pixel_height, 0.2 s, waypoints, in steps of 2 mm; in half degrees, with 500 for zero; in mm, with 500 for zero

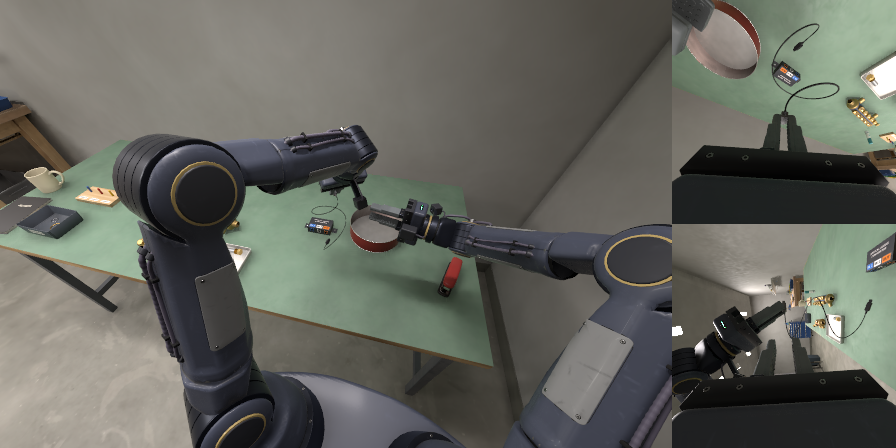R 101 443 464, -91 0 41, 0 100 0, 22. L -4 433 544, -18 84 51, -94 0 -33, 9. Camera 1544, 0 72 69, 100 0 0

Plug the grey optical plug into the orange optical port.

R360207550500500500500 L330190556499499500491
